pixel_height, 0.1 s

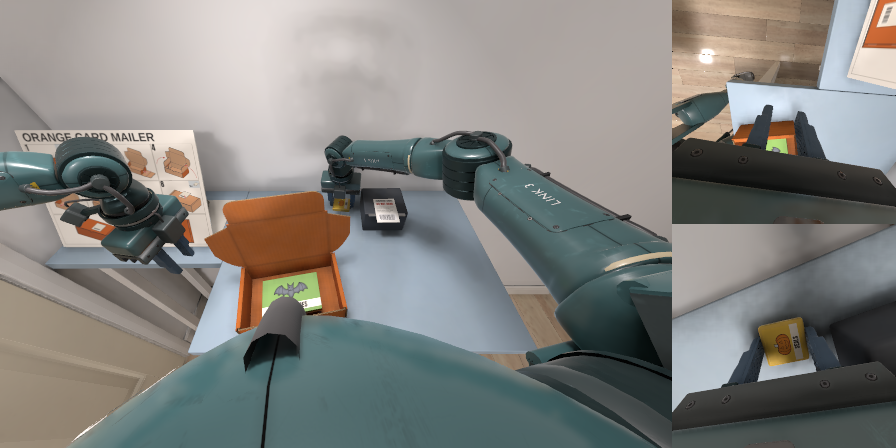R 19 501 534, 4 98 18, 99 -2 -13, 55. L -303 373 237, 0 100 -1, 14 1 99, 30. Base. Head -11 49. Camera 516, 0 75 66, 100 0 0

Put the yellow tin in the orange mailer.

R341200020500501500497 L179258142500500500500 B500500500 E499500
